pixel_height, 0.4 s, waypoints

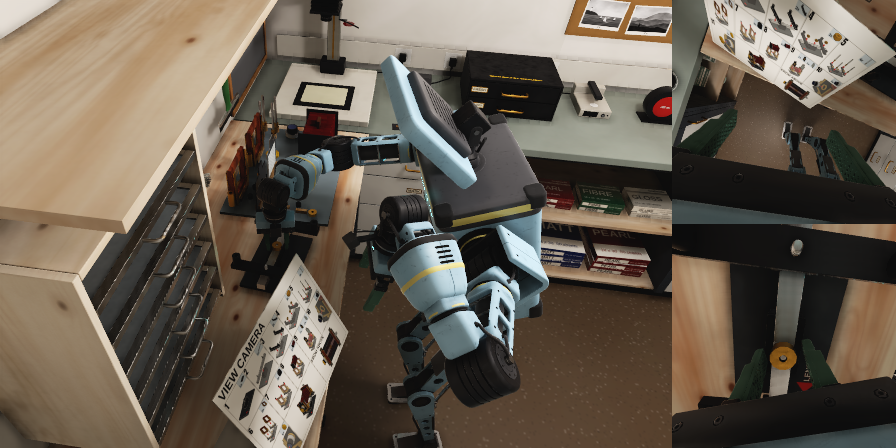R -143 1096 1085, 0 100 0, 99 0 10, 44. L 94 822 705, -26 97 -1, -4 0 100, 110. Base. Camera 1175, 2 68 73, 100 -3 0

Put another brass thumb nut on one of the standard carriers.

R276242088500500501500 L366282353 B500500500
